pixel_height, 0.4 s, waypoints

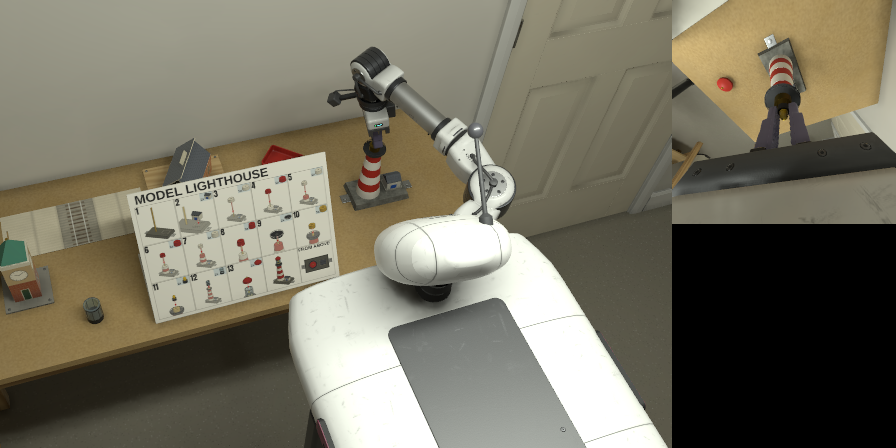R 193 1350 1278, 17 98 3, -16 0 99, 15. Base. Camera 1548, 6 79 61, 100 -7 0

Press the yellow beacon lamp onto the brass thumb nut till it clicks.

R375143182499500500492 B500500500
